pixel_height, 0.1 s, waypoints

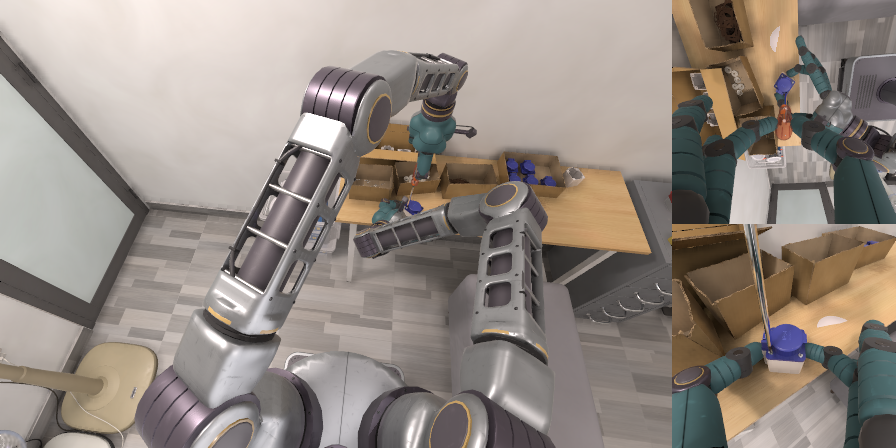R 295 1132 728, 56 50 66, 77 -3 -64, 57, tips 0 -45 223, 37 134 229, 0 40 225, -37 125 232. L 275 873 732, 3 100 1, -20 2 -98, 19, tips 0 25 231, 37 -124 233, 0 -22 233, -37 -124 232. Camera 1167, 0 86 51, 100 0 0

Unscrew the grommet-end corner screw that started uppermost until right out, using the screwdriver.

R411210035500501500485t500515495i500508495m500476491r500500500 L419168287500485500486t500483494m500527489
